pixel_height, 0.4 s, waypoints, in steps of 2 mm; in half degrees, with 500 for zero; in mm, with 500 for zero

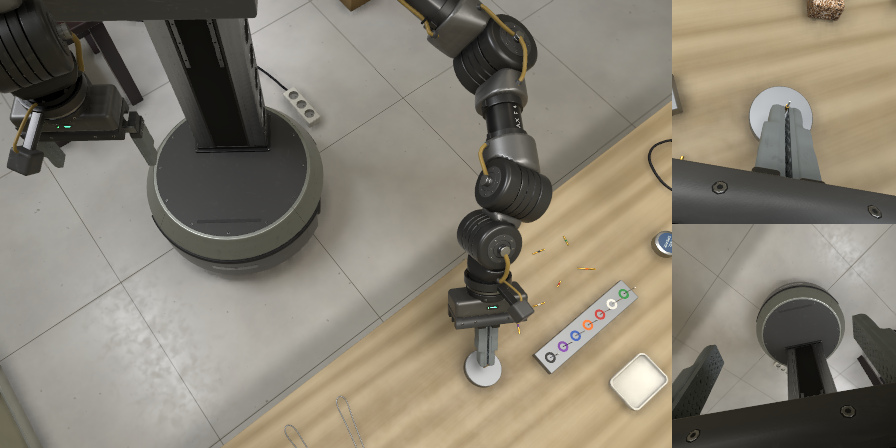R -300 631 362, 0 100 0, -100 0 -3, 110. L 243 905 151, 8 71 -70, -99 0 -12, 2. Camera 1746, 0 92 39, 100 0 0

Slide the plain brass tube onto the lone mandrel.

R103155558 L484356419500500500499
